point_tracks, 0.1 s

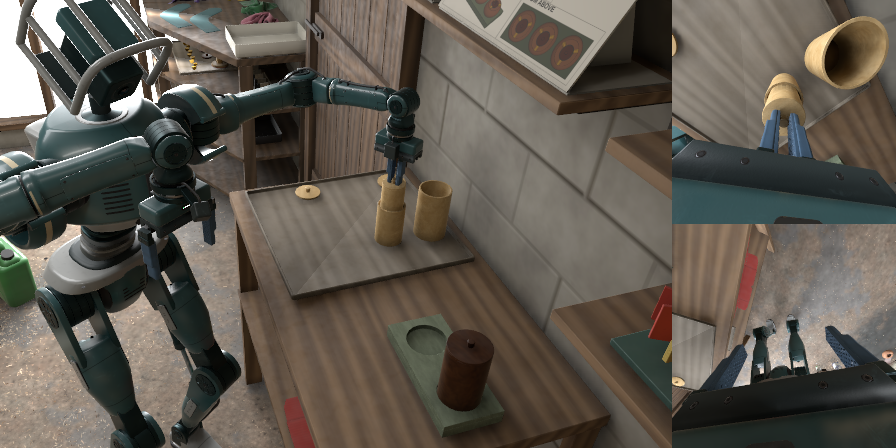R -258 50 1057, -4 81 58, -61 44 -66, 110. L 150 -115 1592, -4 81 58, 82 36 -44, 12. Base. Camera 1024, 4 -81 -58
0: (174.0, 192.8, 0.987)
1: (210.2, 235.0, 1.100)
2: (151.0, 271.7, 1.014)
10: (398.8, 135.4, 1.523)
11: (399.5, 179.8, 1.585)
12: (388.5, 175.6, 1.599)
base: (0.000, 0.000, 0.000)

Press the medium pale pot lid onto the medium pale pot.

0: (174.0, 192.9, 0.987)
1: (210.2, 235.0, 1.100)
2: (151.0, 271.7, 1.014)
10: (397.2, 149.2, 1.545)
11: (395.9, 191.6, 1.610)
12: (389.2, 189.0, 1.619)
